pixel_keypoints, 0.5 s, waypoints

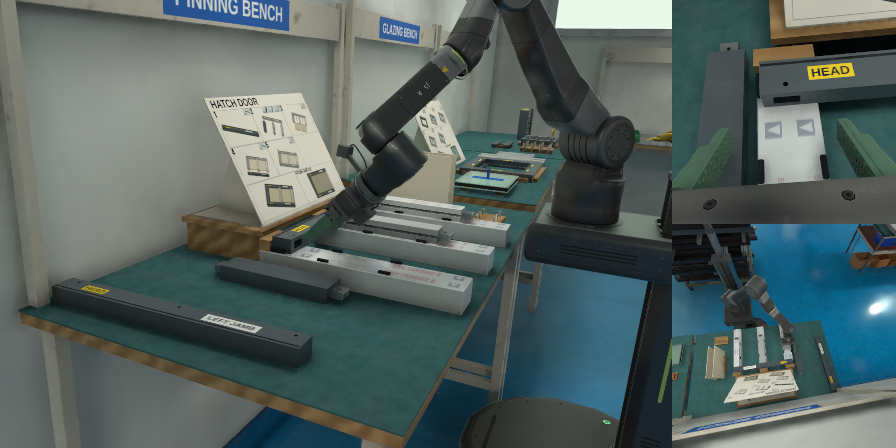R -28 12 1112, -66 57 49, 44 -24 87, 92. Base. Camera 1202, 4 -96 -28

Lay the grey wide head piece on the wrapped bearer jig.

R499496432441562433470536439 B500500500
